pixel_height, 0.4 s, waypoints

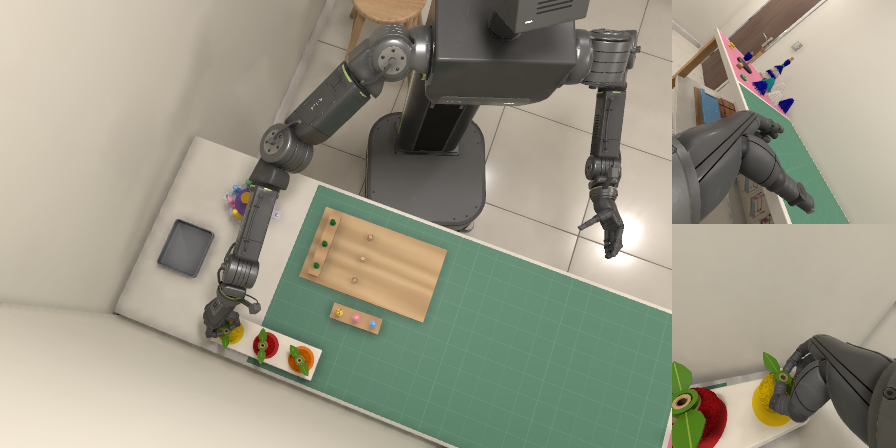R -288 1321 19, 14 89 -44, -89 -9 -46, 6, tips 15 26 90, 15 53 92, 6 37 57, -8 35 50, -18 34 46. L 628 1307 241, -66 -10 -74, -74 -8 67, 81, tips 13 10 103, 18 -89 104, 3 -89 105, -11 -90 102, -24 -88 86. Base. Camera 1384, -2 98 21, 100 2 0

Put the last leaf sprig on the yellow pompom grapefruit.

R226331062500500500501t500499500m500500500r500500499l500500500 L596239077500500500500 B500500500
